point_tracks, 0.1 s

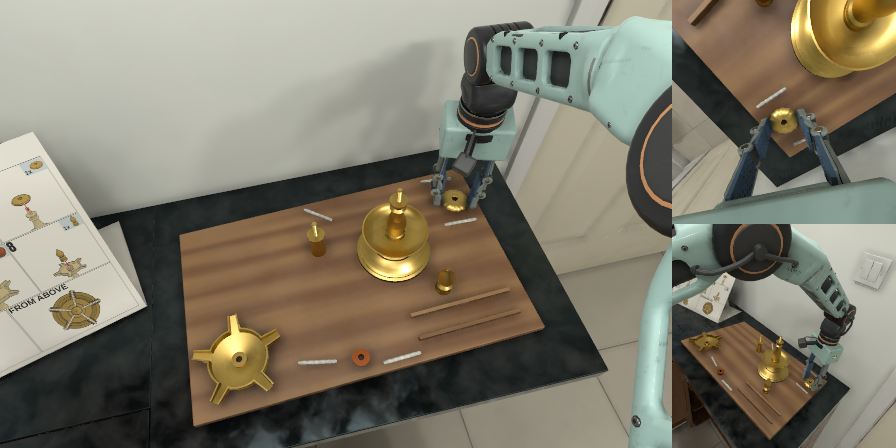R 207 -51 764, 4 54 84, -99 -8 10, 46. Base. Camera 657, -5 -55 -83
0: (469.8, 145.3, 0.664)
1: (475.0, 194.9, 0.761)
2: (435.5, 192.1, 0.768)
base: (0.000, 0.000, 0.000)

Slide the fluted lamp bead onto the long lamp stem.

0: (471.7, 136.4, 0.648)
1: (473.0, 187.9, 0.746)
2: (440.2, 185.6, 0.751)
